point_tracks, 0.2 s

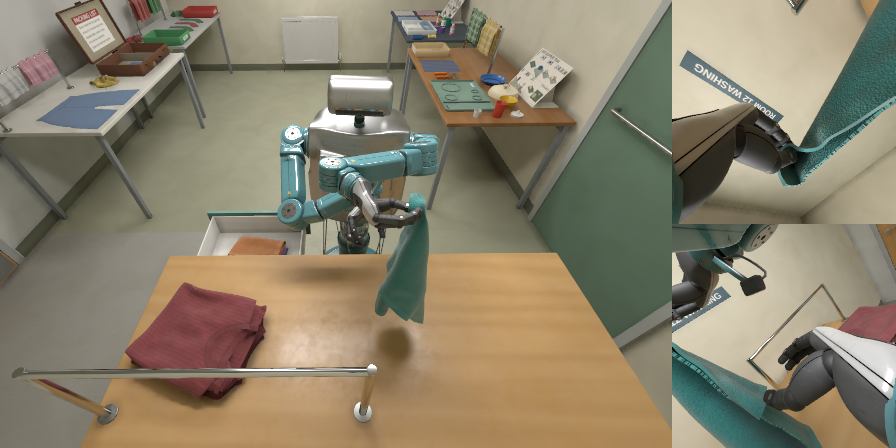R 100 38 853, 42 74 -53, -91 31 -29, 45, tips 15 17 124, 21 77 125, 4 77 125. L 165 -24 636, 98 5 -20, 17 -71 68, 0, tips 16 -40 124, 21 -54 125, 4 -53 124. Base. Camera 1793, -1 -70 -72
0: (351.7, 206.2, 0.917)
1: (381.1, 232.9, 0.863)
2: (360.6, 240.4, 0.844)
3: (0.015, 0.017, 0.124)
4: (0.021, 0.077, 0.125)
5: (0.004, 0.077, 0.125)
10: (356.9, 209.2, 0.660)
11: (414.2, 208.2, 0.643)
12: (414.2, 214.8, 0.629)
13: (0.016, -0.040, 0.124)
14: (0.021, -0.054, 0.125)
15: (0.004, -0.053, 0.124)
base: (0.000, 0.000, 0.000)

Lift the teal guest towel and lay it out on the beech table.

0: (359.7, 208.9, 0.923)
1: (388.1, 235.3, 0.861)
2: (367.3, 241.9, 0.844)
3: (0.016, 0.017, 0.124)
4: (0.021, 0.078, 0.125)
5: (0.004, 0.078, 0.125)
10: (356.9, 209.1, 0.660)
11: (414.2, 208.1, 0.642)
12: (414.3, 214.7, 0.629)
13: (0.018, -0.058, 0.116)
14: (0.020, -0.042, 0.120)
15: (0.005, -0.049, 0.122)
